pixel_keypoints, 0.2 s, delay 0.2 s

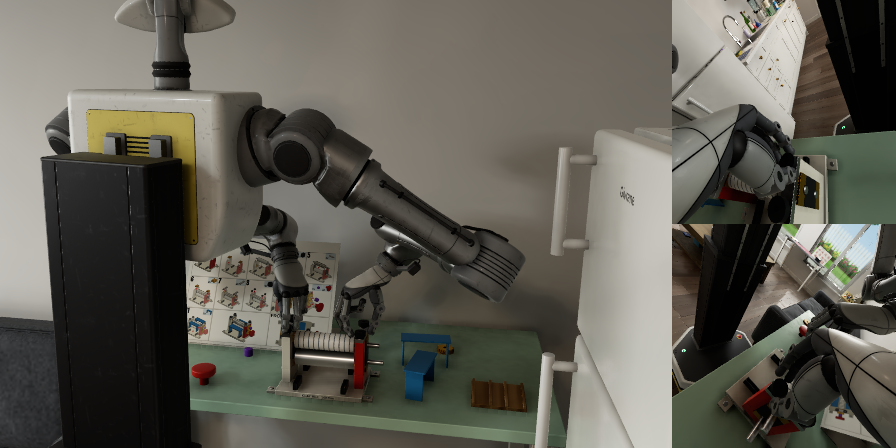R 56 238 1519, -1 98 21, -100 1 -10, 30, tips 15 28 134, 26 73 135, 7 74 136, -11 43 71. L -112 232 1551, -1 98 22, -38 -20 90, 14, tips 16 -35 133, 27 -66 135, 5 -64 134, -11 -47 60. Base. Camera 707, 1 -98 -21

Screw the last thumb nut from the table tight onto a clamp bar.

R524579500531655500515656500t501506501i500493500m500492500r500500500 L449574498449645494451650502t500464482i495522490m501514493r500501500 B500500500
